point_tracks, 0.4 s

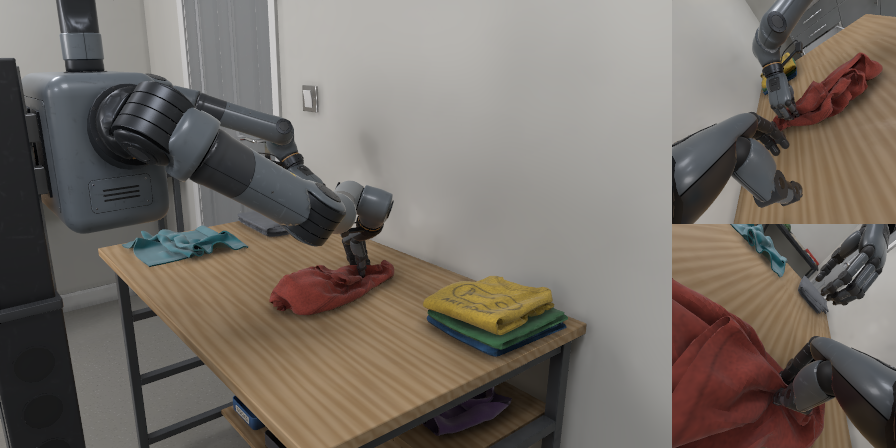R 58 116 1448, 15 93 33, -44 -24 87, 1, tips 16 35 125, 24 52 125, 6 53 125, -13 48 121. L -78 -26 1568, 2 96 28, -81 -15 57, 51, tips 17 -13 124, 27 -80 124, 6 -80 124, -16 -80 121. Base. Camera 1335, -2 -96 -29
0: (351.4, 224.7, 1.408)
1: (359.8, 270.2, 1.439)
2: (355.9, 267.7, 1.457)
3: (0.016, 0.035, 0.125)
4: (0.024, 0.052, 0.125)
5: (0.006, 0.053, 0.125)
6: (-0.013, 0.048, 0.121)
10: (305.3, 170.4, 1.535)
11: (296.6, 211.8, 1.588)
12: (316.8, 215.4, 1.548)
13: (0.017, -0.013, 0.124)
14: (0.027, -0.080, 0.124)
15: (0.006, -0.080, 0.124)
16: (-0.016, -0.080, 0.121)
base: (0.000, 0.000, 0.000)

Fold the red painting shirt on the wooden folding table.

0: (351.4, 220.2, 1.404)
1: (359.8, 265.9, 1.434)
2: (356.0, 263.6, 1.452)
3: (0.023, 0.081, 0.099)
4: (0.022, 0.025, 0.111)
5: (0.006, 0.039, 0.117)
10: (305.3, 170.3, 1.535)
11: (296.5, 211.8, 1.588)
12: (316.8, 215.4, 1.548)
14: (0.026, -0.080, 0.124)
15: (0.006, -0.081, 0.124)
16: (-0.016, -0.081, 0.121)
